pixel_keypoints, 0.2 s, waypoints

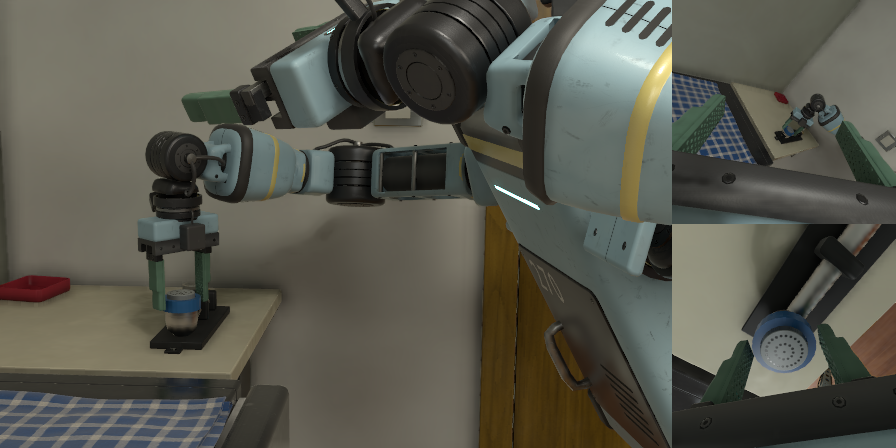R -228 107 1365, 0 98 18, 72 -12 68, 65. L -62 -118 722, -66 -6 75, 66 -52 54, 110. Base. Camera 1248, 0 -99 -16

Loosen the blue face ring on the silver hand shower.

R343489500317611513373605488 L524254500 B500500500
